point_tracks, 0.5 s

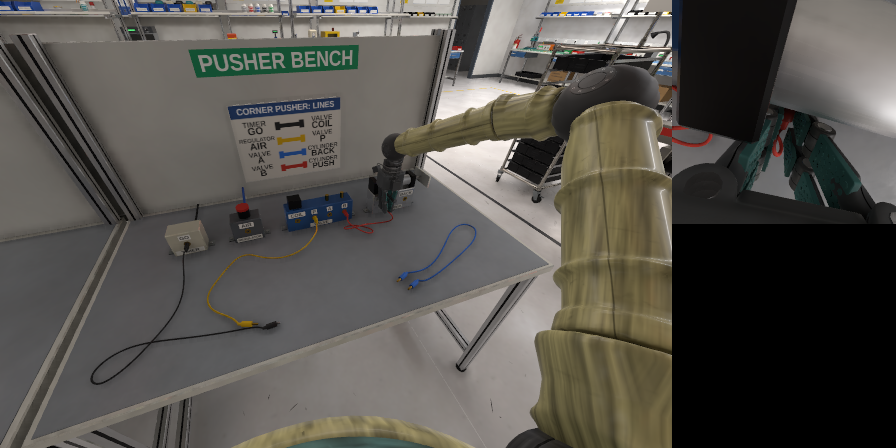R 190 -70 965, -1 77 64, 95 -20 26, 12. Base. Camera 1426, 0 -78 -63
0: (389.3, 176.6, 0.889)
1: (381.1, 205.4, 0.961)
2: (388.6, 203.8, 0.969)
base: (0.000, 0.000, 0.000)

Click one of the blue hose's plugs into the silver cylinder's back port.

0: (389.4, 176.6, 0.887)
1: (378.8, 205.9, 0.957)
2: (390.9, 203.4, 0.970)
